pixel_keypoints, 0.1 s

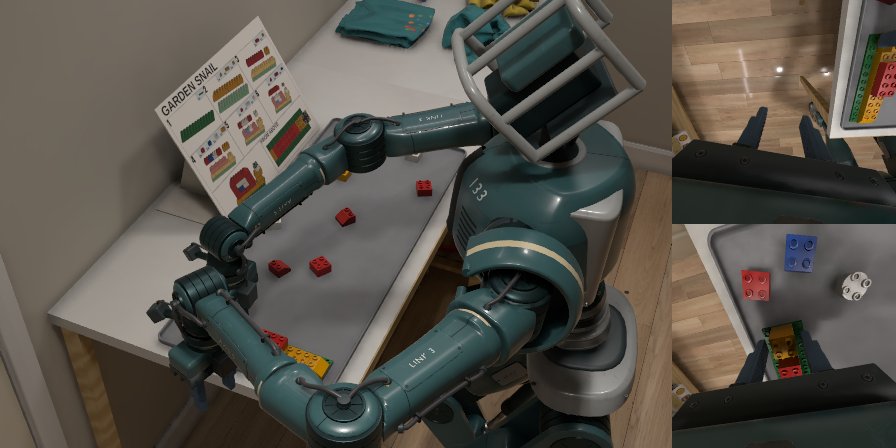R -179 181 1538, 1 76 65, 42 -60 68, 46. L -183 253 1312, 0 76 65, 66 -48 57, 46. Base. Camera 1188, -1 -76 -65

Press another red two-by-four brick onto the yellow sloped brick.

R392558489388651490408613490 L371667500 B500500500
